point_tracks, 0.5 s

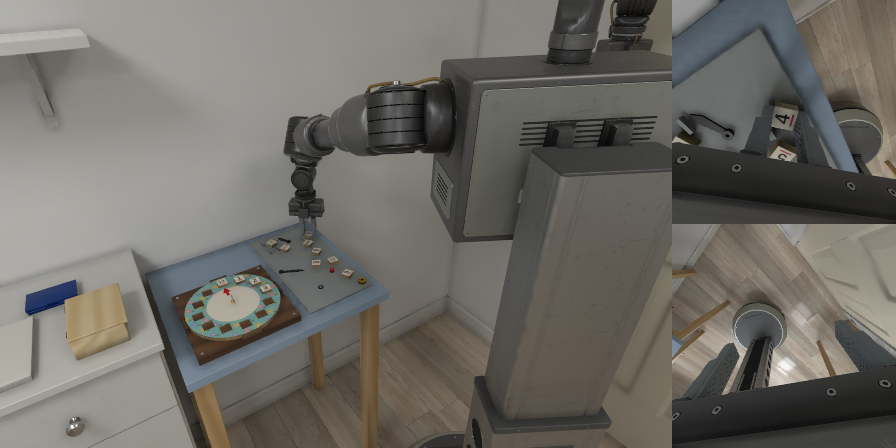R 712 -346 1068, 4 86 50, 100 -5 1, 110. L -93 27 1413, 4 86 50, 98 5 -17, 25. Camera 755, -4 -86 -50
0: (624.7, 38.8, 1.007)
1: (585.2, 90.5, 1.067)
2: (635.2, 88.1, 1.068)
10: (305.0, 199.7, 1.352)
11: (314.1, 231.3, 1.409)
12: (301.3, 230.6, 1.417)

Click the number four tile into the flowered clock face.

0: (624.7, 38.8, 1.007)
1: (585.2, 90.5, 1.067)
2: (635.3, 88.1, 1.068)
10: (302.2, 190.0, 1.312)
11: (307.9, 222.8, 1.371)
12: (302.1, 222.4, 1.375)
